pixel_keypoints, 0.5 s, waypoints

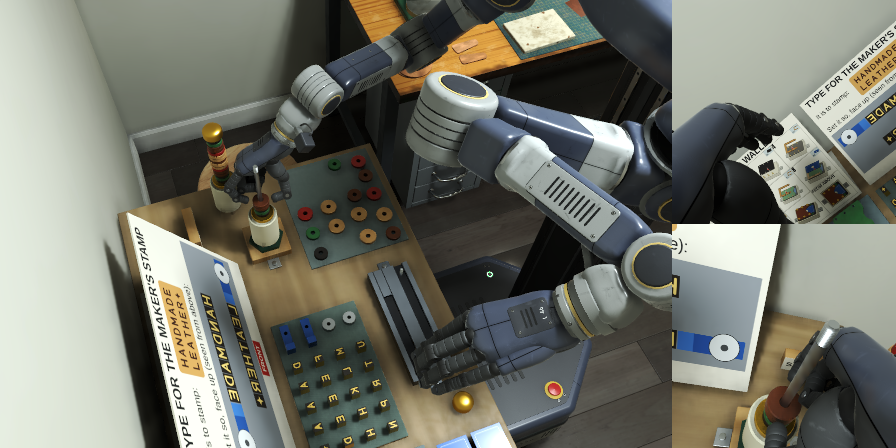R -137 -38 1273, 3 81 59, -100 7 -4, 24, tips 17 20 107, 16 74 108, 6 44 74, -10 40 65, -21 39 59. L 152 151 805, -25 55 79, 95 -1 31, 96, tips 15 12 123, 21 -106 124, 4 -106 125, -13 -107 122, -28 -104 102. Base. Camera 2022, 0 -53 -85

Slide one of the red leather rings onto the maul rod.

R416342479440425486413434481t500500500i500500500m500500500r500500500l500500501 L677622500673688500584699499 B500500500
